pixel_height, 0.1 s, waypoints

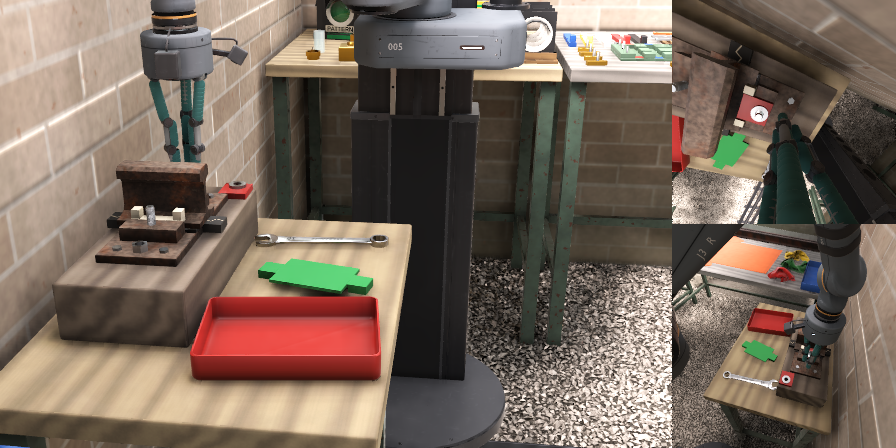R -230 376 1191, 0 100 1, -84 0 53, 18. Base. Camera 521, 0 37 93, 100 1 0

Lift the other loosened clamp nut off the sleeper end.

R187167138500507500494 B500500500
